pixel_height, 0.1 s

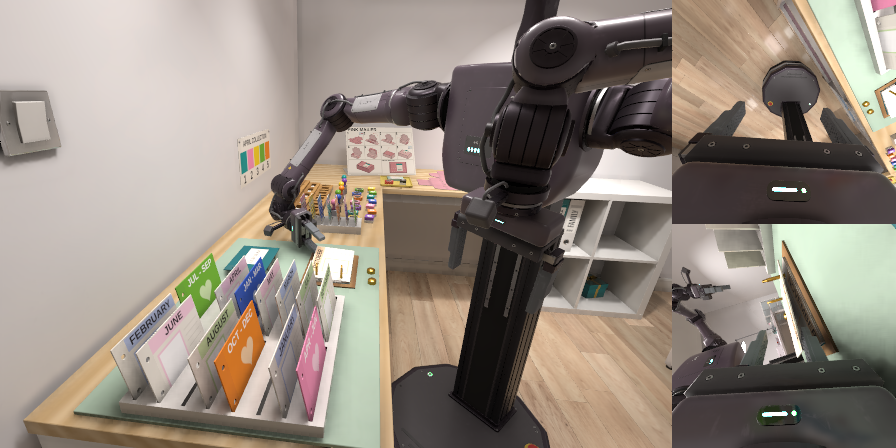R -36 409 883, 61 24 -75, -3 96 28, 48. L 227 243 422, 6 98 17, -61 -10 78, 110. Base. Camera 465, 1 36 93, 100 -3 0

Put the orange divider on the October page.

R318243057 L491279222500500500500 B500500500
